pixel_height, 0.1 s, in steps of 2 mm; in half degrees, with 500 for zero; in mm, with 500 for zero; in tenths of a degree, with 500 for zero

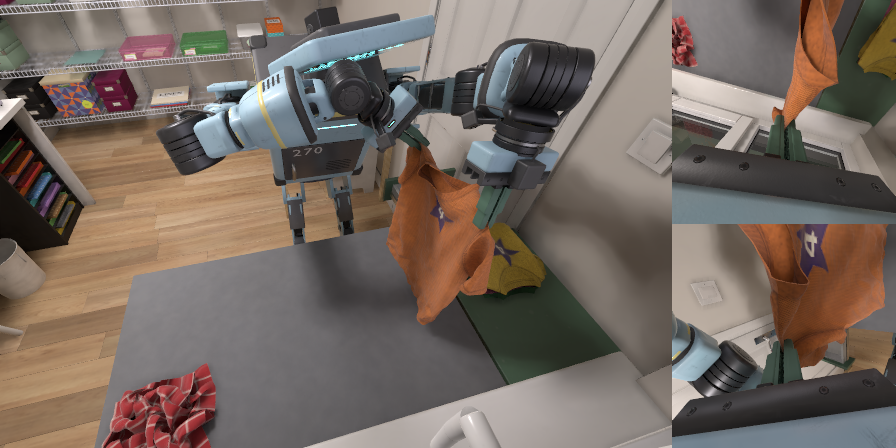R 178 356 569, 76 63 18, -61 78 -15, 3. L 236 354 345, -10 97 -21, 96 14 22, 3. Base. Camera 1553, 0 73 69, 100 0 0

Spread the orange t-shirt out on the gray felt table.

R417147593499501501503 L478223594500500500502 B500500500
